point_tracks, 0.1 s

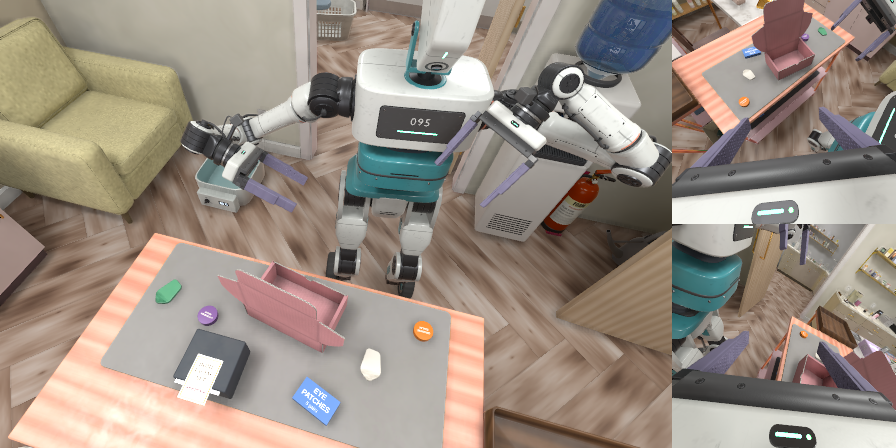R -98 -80 852, 86 47 19, -12 55 -83, 128. L 286 -98 781, -57 69 44, -62 -72 33, 128. Base. Camera 875, 4 -60 -80
0: (250.9, 166.3, 0.829)
1: (301.2, 177.5, 0.913)
2: (288.4, 205.8, 0.790)
10: (503.3, 137.1, 0.729)
11: (438.3, 158.4, 0.806)
12: (486.6, 202.6, 0.757)
base: (0.000, 0.000, 0.000)

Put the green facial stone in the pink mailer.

0: (251.2, 166.5, 0.828)
1: (301.4, 177.5, 0.913)
2: (288.9, 205.9, 0.790)
10: (503.6, 137.1, 0.729)
11: (438.5, 158.4, 0.806)
12: (486.9, 202.6, 0.757)
base: (0.013, -0.001, -0.117)
